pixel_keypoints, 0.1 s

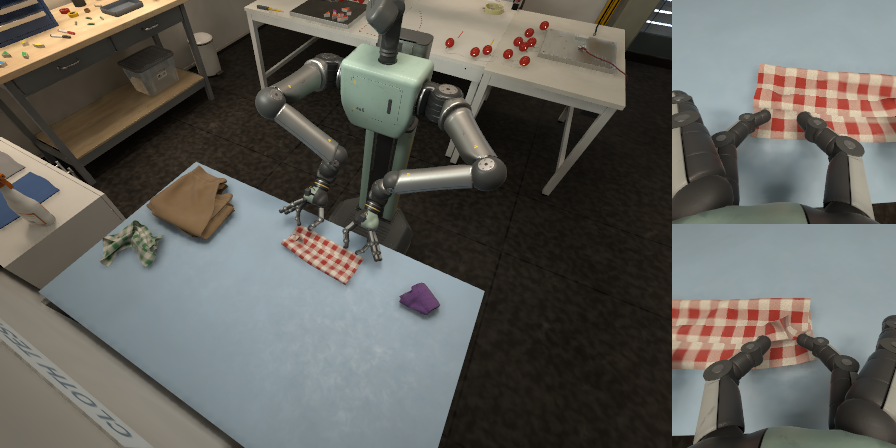R -118 2 1211, -40 92 4, -88 -39 28, 29, tips 0 -25 145, 23 102 129, 0 23 146, -23 102 129. L 60 86 1151, -45 89 9, -83 -45 33, 30, tips 0 24 145, 23 -100 131, 0 -23 146, -23 -103 129. Base. Camera 1824, 0 -60 -80

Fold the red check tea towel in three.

R481450488476498494463488497t500500500i500500500m500500500r500500500 L531484488510523496524535493t500500500i500498498m500500500r500500500 B500500500
